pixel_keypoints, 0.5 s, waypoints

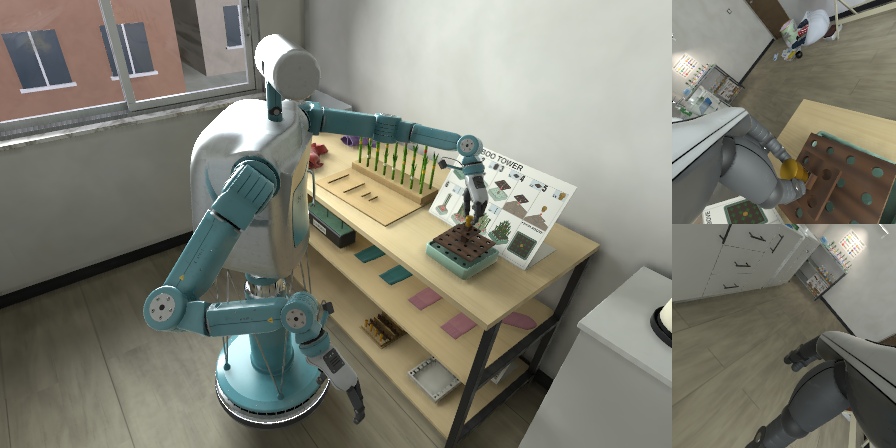R 7 374 899, -3 82 57, 72 41 -55, 96, tips 15 -12 123, 21 106 124, 4 106 125. L 421 -18 1300, -2 82 58, -28 -56 78, 12, tips 15 -27 124, 15 -65 126, 7 -45 63. Base. Camera 879, 2 -82 -57

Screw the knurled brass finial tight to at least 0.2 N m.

R505704500t500500500i500500500 L640440501625487496638492504t501504500i500494500m500500500 B500500500
